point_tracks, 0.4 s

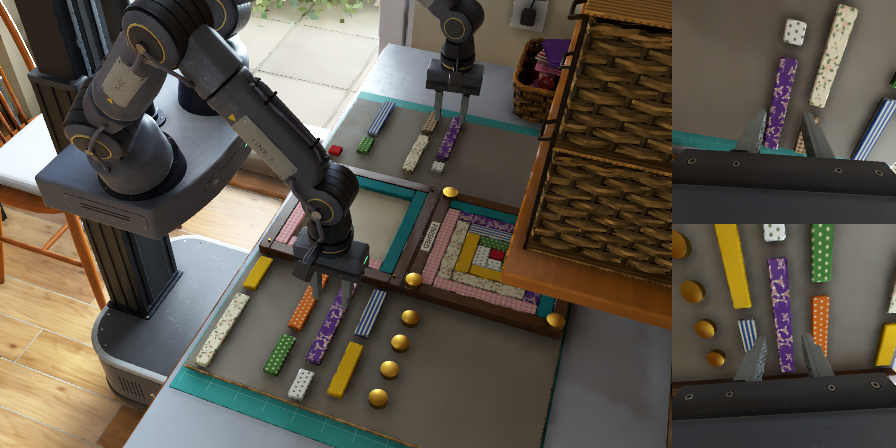R -7 116 1144, 1 71 70, -93 -25 27, 40. L 245 -233 1495, 1 71 70, -97 -18 19, 40. Camera 1716, -1 -71 -70
0: (329.9, 243.0, 1.060)
1: (348.0, 298.7, 1.136)
2: (313.9, 288.4, 1.152)
10: (455.3, 65.8, 1.412)
11: (434.9, 112.5, 1.501)
12: (463.0, 116.6, 1.490)

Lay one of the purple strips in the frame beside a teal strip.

0: (330.1, 243.0, 1.060)
1: (348.1, 298.7, 1.136)
2: (314.0, 288.4, 1.152)
10: (459.3, 62.4, 1.421)
11: (439.3, 107.9, 1.514)
12: (466.5, 113.6, 1.498)
